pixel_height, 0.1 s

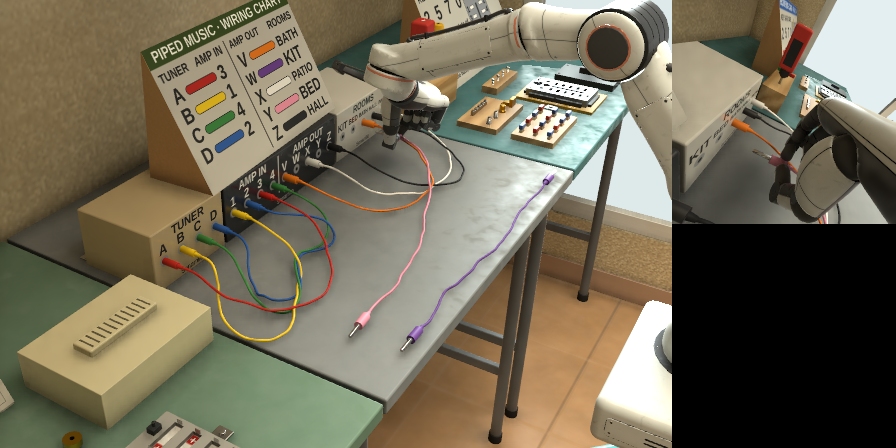R 131 747 1552, -8 97 23, 53 -16 83, 0, tips 25 52 154, 26 80 156, 9 64 89, -14 61 79, -31 59 72. Base. Camera 800, 0 52 85, 100 0 0

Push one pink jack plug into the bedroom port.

R385140045501501501500t501507497i501492496m500500500r499500500l501500501
